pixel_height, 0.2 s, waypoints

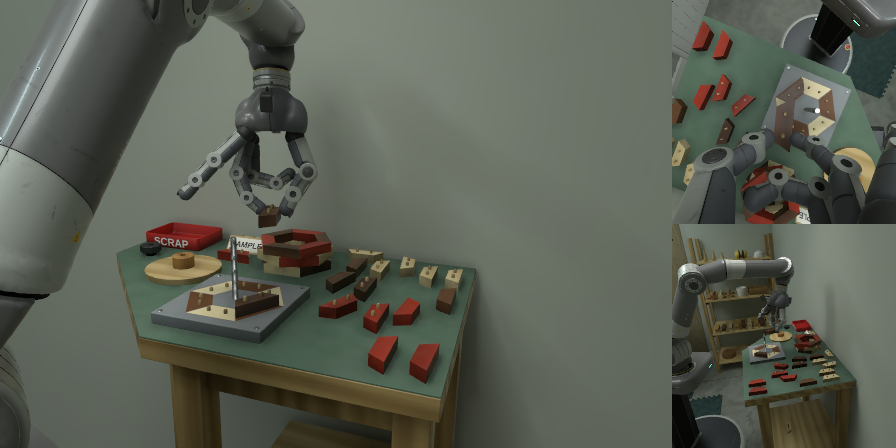R -99 172 793, 1 97 -26, -100 1 0, 18, tips 0 -24 176, 30 126 155, 0 17 177, -30 -25 119. Camera 336, 0 25 97, 100 -1 0

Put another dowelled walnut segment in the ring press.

R200219140499474501486t500513496i500500501m500484494r500500500
